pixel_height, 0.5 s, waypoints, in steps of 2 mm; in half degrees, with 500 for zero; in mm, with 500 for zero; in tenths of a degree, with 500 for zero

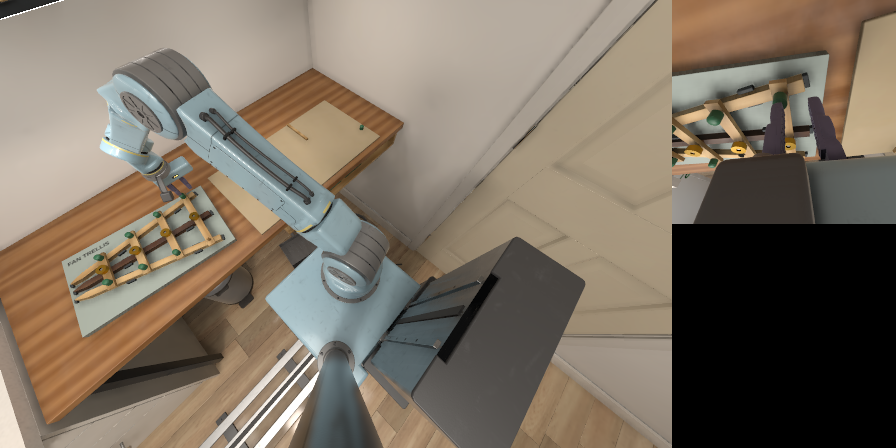R -501 595 408, 1 100 0, 72 0 69, 25. Base. Camera 1546, 0 90 44, 100 0 0

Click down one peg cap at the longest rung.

R182193465 B500500500
